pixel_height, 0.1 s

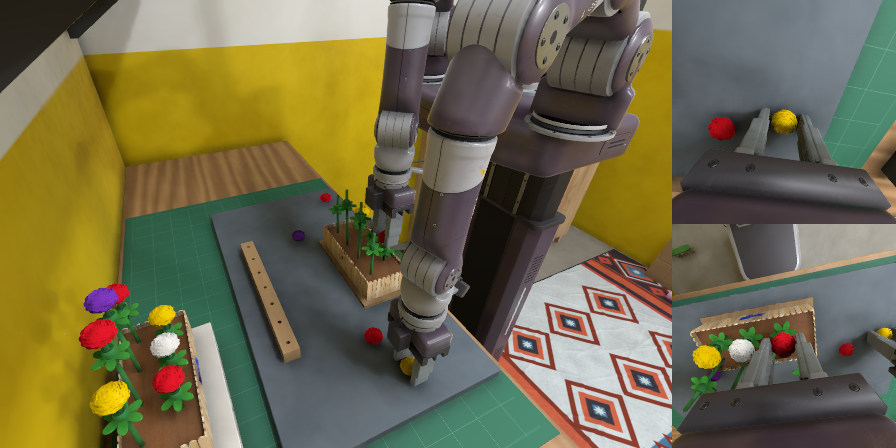R 103 426 580, 0 100 -1, 43 -1 -90, 33. L 127 529 350, 0 100 0, 42 0 -91, 41. Base. Camera 564, 0 57 82, 100 0 0

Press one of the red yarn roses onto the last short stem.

R385234137500500500515 L409363034500500500460 B500500500
